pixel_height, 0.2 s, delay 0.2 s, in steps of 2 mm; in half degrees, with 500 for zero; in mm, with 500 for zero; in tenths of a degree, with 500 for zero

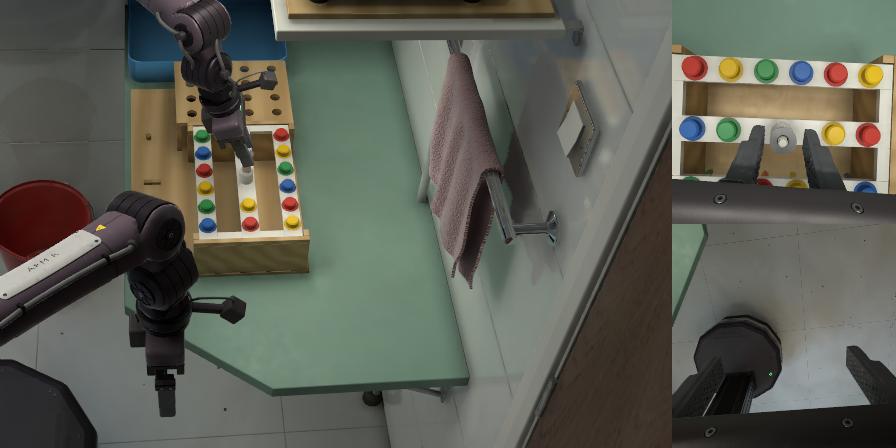R -107 1254 799, 0 100 0, 10 0 -99, 110. L -26 1407 1361, 34 94 3, 8 0 -100, 34. Base. Camera 2317, 7 76 65, 100 -9 0

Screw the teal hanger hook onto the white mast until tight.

R166369531 L245144463500501501503 B500500500
